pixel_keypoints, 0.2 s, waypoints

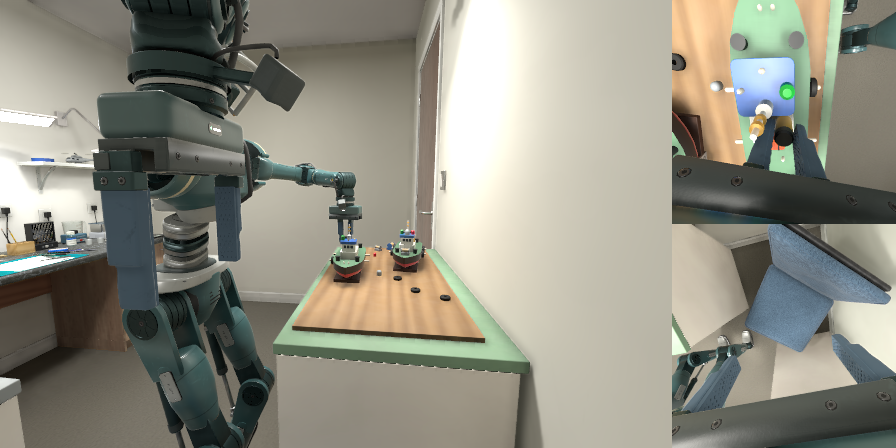R -116 33 250, 0 99 13, -13 13 -98, 110. L 35 55 1101, 1 99 13, -92 -4 39, 22. Base. Camera 330, 0 -99 -13

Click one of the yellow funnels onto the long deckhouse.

R349333500 L508471500501520502515522498 B500500500
